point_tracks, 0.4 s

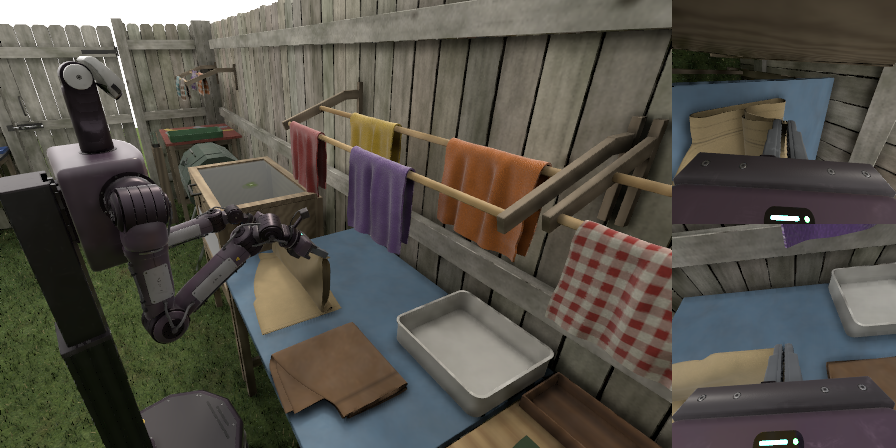R -41 94 1121, 70 39 60, 47 38 -79, 2. L -267 49 1534, 68 42 60, 56 -82 -7, 7. Base. Camera 811, -1 -90 -44
0: (293.1, 238.8, 1.049)
1: (320.6, 250.9, 1.130)
2: (323.7, 254.1, 1.113)
10: (250.6, 222.7, 1.462)
11: (275.2, 231.6, 1.534)
12: (271.7, 236.8, 1.535)
base: (0.000, 0.000, 0.000)

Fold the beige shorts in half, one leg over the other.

0: (283.6, 248.8, 1.046)
1: (312.1, 260.4, 1.126)
2: (314.7, 263.4, 1.110)
10: (250.3, 224.9, 1.466)
11: (274.8, 233.4, 1.538)
12: (271.5, 238.4, 1.540)
